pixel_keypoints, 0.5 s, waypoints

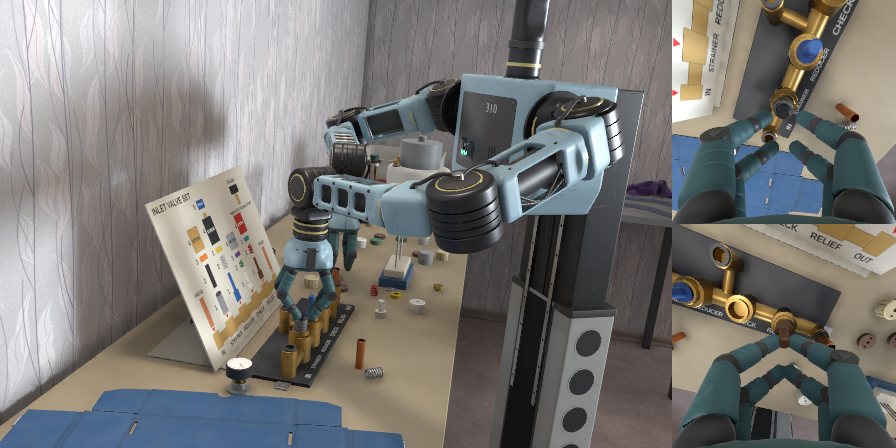R 6 84 1351, -8 96 26, -12 -27 96, 6, tips 19 -10 130, 19 12 130, -19 6 128, -19 -5 128. L -57 150 1137, -9 96 26, 98 5 17, 23, tips 19 20 130, 19 -20 131, -19 -13 129, -19 14 129. Base. Camera 1348, 7 -96 -25

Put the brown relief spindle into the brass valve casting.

R507475500503560502501556498t500515493i500475486m500481489r500520488 L491509503494601516478611489t500502501i500498500m500491502r500508503
